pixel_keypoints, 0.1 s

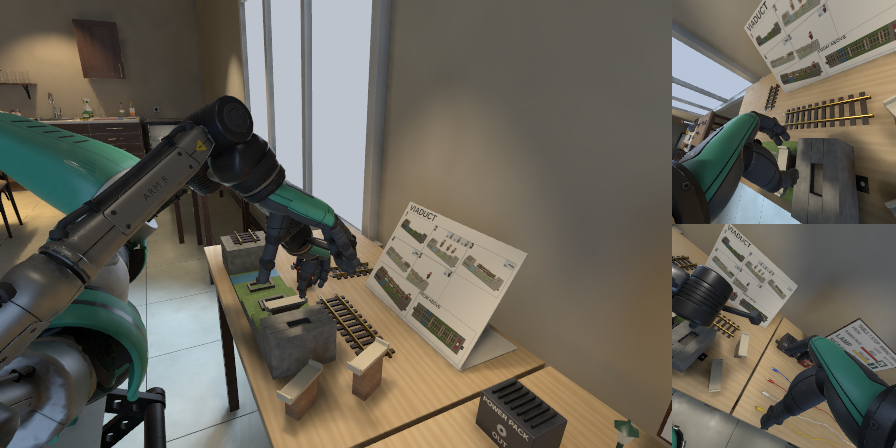R -44 61 519, -2 94 35, 90 -13 41, 96, tips 15 -12 123, 21 106 124, 4 106 125, -13 107 122, -28 104 102. L -56 140 825, -18 88 43, -49 30 -82, 45, tips 15 -17 124, 24 -77 126, 6 -77 125, -10 -40 66, -22 -39 60. Base. Camera 594, 2 -94 -35

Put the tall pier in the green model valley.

R467439500 L486525483468605486490586486t500500500i500500500m500499500r500500500l501500499 B500500500
